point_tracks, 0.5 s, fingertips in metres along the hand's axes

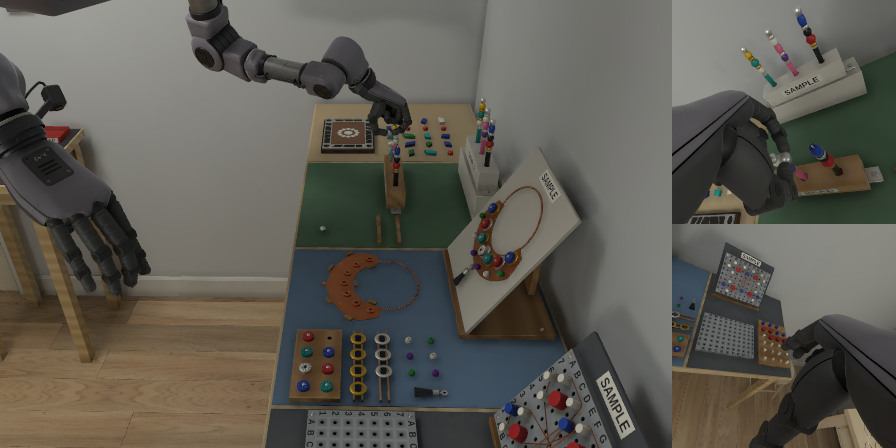R -270 35 684, 1 83 55, 87 26 -42, 96, tips 15 -12 123, 26 105 124, 5 106 125, -16 106 122, -40 102 103. L 127 -208 1421, 4 83 55, -95 21 -24, 2, tips 15 -33 108, 22 -56 109, 5 -44 67, -12 -41 59, -27 -39 53. Base. Camera 777, -1 -83 -55
0: (69.3, 159.5, 0.618)
1: (61.6, 239.9, 0.708)
2: (133.9, 269.2, 0.660)
3 thumb: (0.015, -0.012, 0.123)
4 index: (0.026, 0.105, 0.124)
5 middle: (0.005, 0.106, 0.125)
6 ring: (-0.016, 0.106, 0.122)
7 little: (-0.040, 0.102, 0.103)
10: (389.2, 85.3, 1.355)
11: (384.6, 135.2, 1.418)
12: (393.4, 133.5, 1.424)
13 thumb: (0.015, -0.033, 0.108)
14 index: (0.022, -0.056, 0.109)
15 middle: (0.005, -0.044, 0.067)
16 ring: (-0.012, -0.041, 0.059)
17 little: (-0.027, -0.039, 0.053)
base: (0.000, 0.000, 0.000)

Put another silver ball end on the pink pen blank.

0: (69.3, 159.4, 0.618)
1: (61.5, 239.9, 0.708)
2: (133.8, 269.2, 0.660)
10: (395.7, 79.6, 1.387)
11: (391.8, 128.5, 1.450)
12: (398.8, 126.3, 1.458)
13 thumb: (0.016, -0.036, 0.107)
14 index: (0.022, -0.054, 0.108)
16 ring: (-0.011, -0.041, 0.059)
